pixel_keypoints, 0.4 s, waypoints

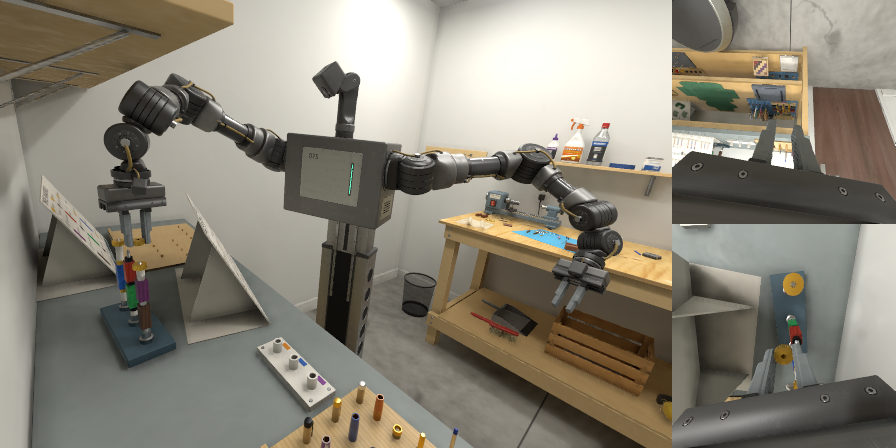R -435 34 663, -9 96 28, -59 17 -79, 23. L 598 213 797, -61 77 -18, 52 22 -83, 22. Base. Camera 1341, 9 -96 -28

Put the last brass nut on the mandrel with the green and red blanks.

R289441480304521477284527484 L744564501732623501715612501 B500500500
